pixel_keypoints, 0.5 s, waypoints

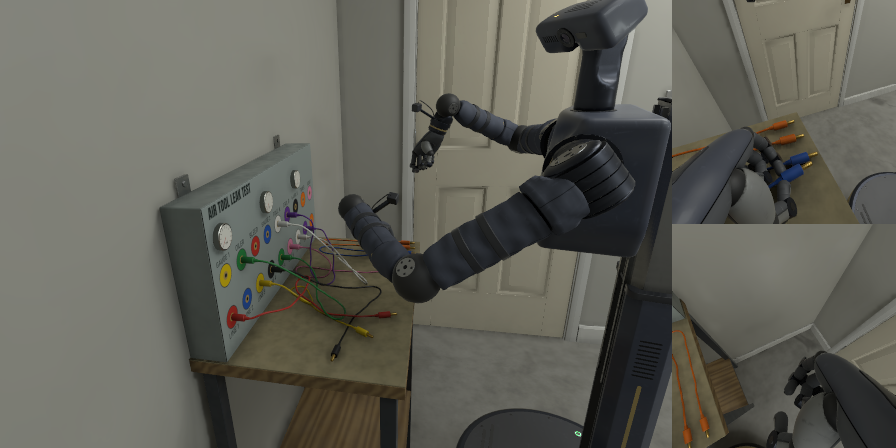R 275 -167 1324, -10 98 -17, -38 12 92, 11, tips 17 28 106, 17 66 108, 6 43 74, -10 40 66, -22 39 60. L 171 86 1161, 49 85 19, -21 32 -92, 0, tips 17 -37 105, 18 -58 108, 7 -44 69, -10 -40 62, -21 -39 55. Base. Camera 1369, -5 -94 -35

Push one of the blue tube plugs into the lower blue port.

R585370500585421503581423496t500500500i500500500m500500500l500500500 L522473439547526452544525453t503482489i505519487m500500494r500499496l500499497 B500500500
